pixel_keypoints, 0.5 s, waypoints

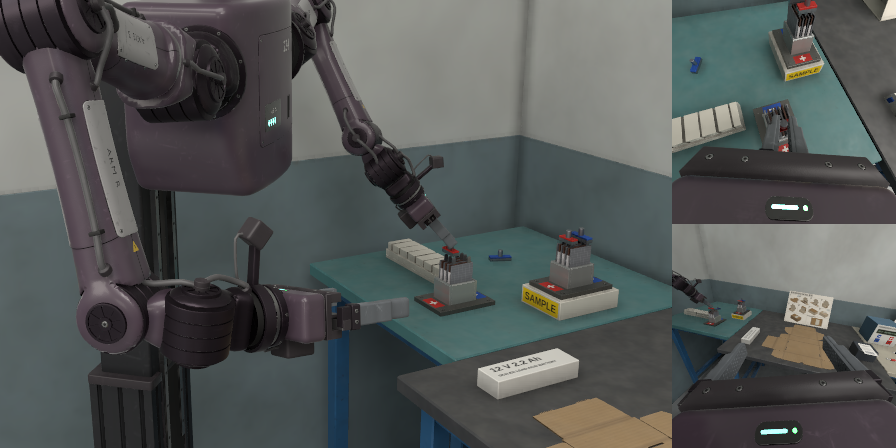R 27 87 1011, 77 -5 63, 63 3 -77, 110. L 234 33 1894, 66 70 28, 10 29 -95, 11. Base. Camera 732, 1 -96 -29

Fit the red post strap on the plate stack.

R436634500487608500564624500 L575463501612527504610522498 B500500500
